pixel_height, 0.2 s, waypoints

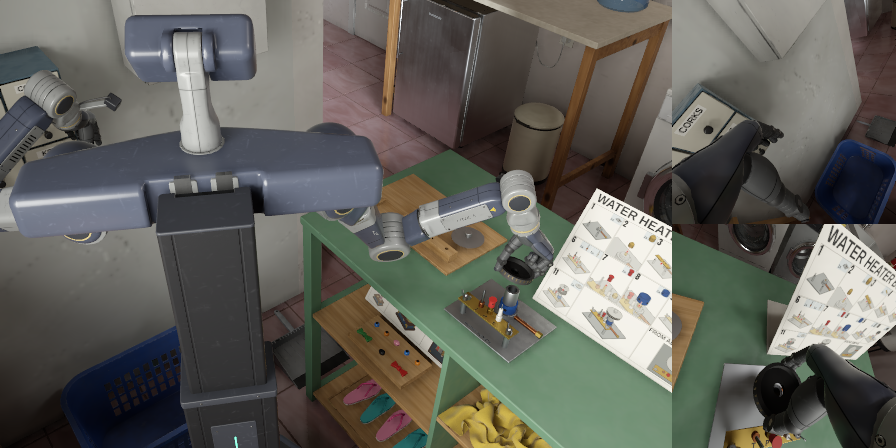R 426 964 1024, -27 96 -4, 95 27 15, 78, tips 15 2 125, 24 96 127, 6 93 125, -10 43 56, -22 42 51. L -519 764 1153, 0 100 0, 18 0 -98, 96, tips 15 12 123, 21 -106 124, 4 -106 125, -13 -107 122, -28 -102 104. Base. Camera 1102, 1 64 77, 100 -2 0

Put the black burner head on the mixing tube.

R520273134500500500485t503530498i499492502m500485498r500500500l501499501 L091154339t500500500l500497498 B500500500
